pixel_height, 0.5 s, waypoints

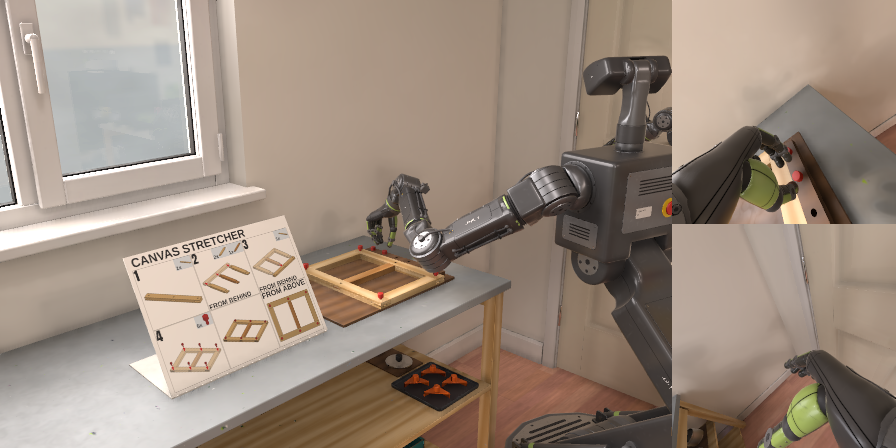R 840 424 2023, -79 61 1, 17 21 96, 96, tips 15 -12 123, 21 106 124, 4 106 125, -13 107 122, -28 104 102. L 134 645 1872, 0 100 0, 67 0 -74, 27, tips 15 -26 124, 24 -68 126, 7 -67 125, -10 -40 66, -21 -39 59. Base. Camera 712, -1 30 95, 100 2 0

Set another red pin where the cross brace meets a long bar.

R599155288 L383248041500499500501i500500500m500500500r500500500l500500500 B500500500
